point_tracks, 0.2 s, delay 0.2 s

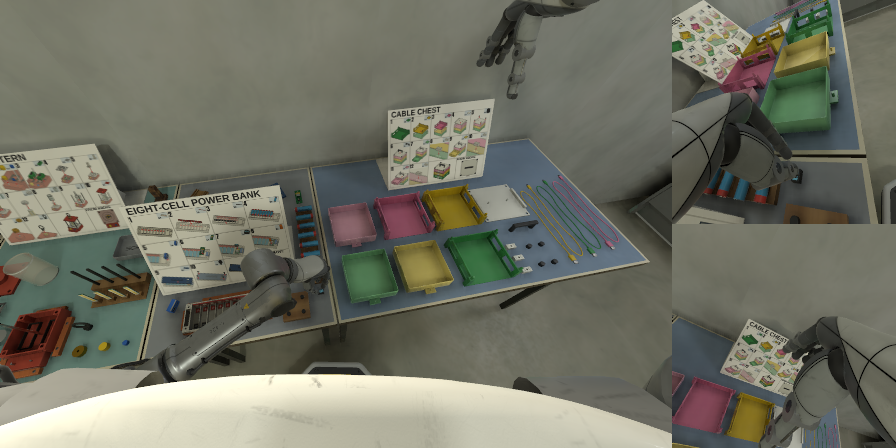R 301 -280 474, 0 57 82, 1 -82 57, 104, tips 9 -10 133, 25 112 135, 7 113 135, -11 113 131. L -47 183 737, 10 65 75, -77 53 -36, 0, tips 17 -39 135, 17 -62 136, 6 -47 80, -11 -44 71. Base. Camera 788, 0 -57 -82
0: (538.4, -12.8, 0.375)
1: (508.6, 90.3, 0.438)
2: (485.3, 58.0, 0.509)
3: (0.009, -0.010, 0.133)
4: (0.025, 0.112, 0.135)
5: (0.007, 0.113, 0.135)
6: (-0.011, 0.113, 0.131)
10: (311.8, 264.4, 0.646)
11: (316.0, 288.3, 0.733)
12: (321.4, 284.0, 0.741)
13: (0.017, -0.039, 0.135)
14: (0.017, -0.062, 0.136)
15: (0.006, -0.047, 0.080)
16: (-0.011, -0.044, 0.071)
base: (0.000, 0.000, 0.000)

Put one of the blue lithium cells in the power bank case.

0: (537.9, -13.3, 0.374)
1: (508.0, 90.1, 0.437)
2: (484.9, 57.7, 0.508)
10: (311.4, 264.6, 0.646)
11: (315.6, 288.4, 0.733)
12: (321.1, 284.1, 0.740)
14: (0.017, -0.062, 0.135)
16: (-0.011, -0.043, 0.072)
base: (0.022, -0.058, 0.064)
